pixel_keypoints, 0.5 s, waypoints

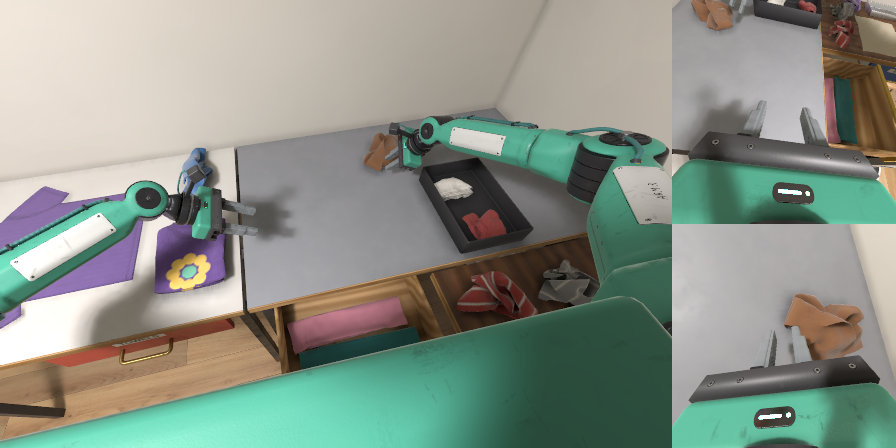R 172 -198 926, -43 20 88, 1 -97 23, 23. L -200 -7 678, 79 17 58, 24 79 -56, 50. Base. Head -12 54. Camera 1508, 0 -59 -81

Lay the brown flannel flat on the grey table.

R574385532547419521554402535 L360479500 B500500500
